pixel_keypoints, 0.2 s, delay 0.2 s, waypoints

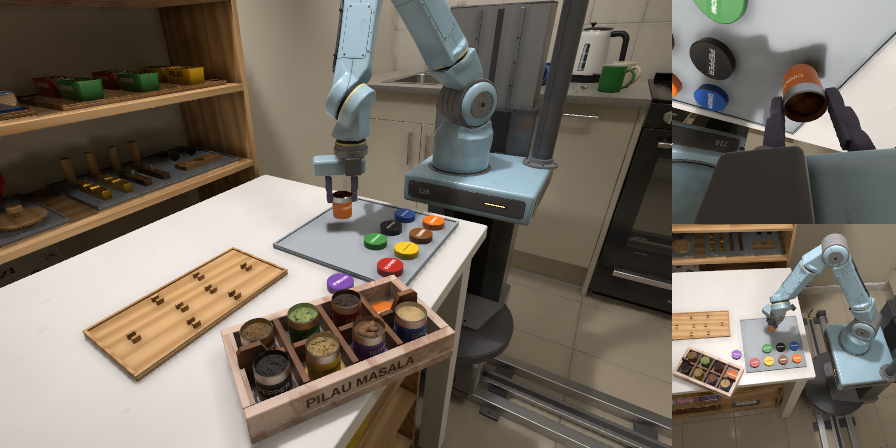R 33 -61 814, 3 89 45, -100 7 -6, 40. Base. Camera 400, -3 -89 -46

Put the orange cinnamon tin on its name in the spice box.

R530382332543477345516479345 B500501500
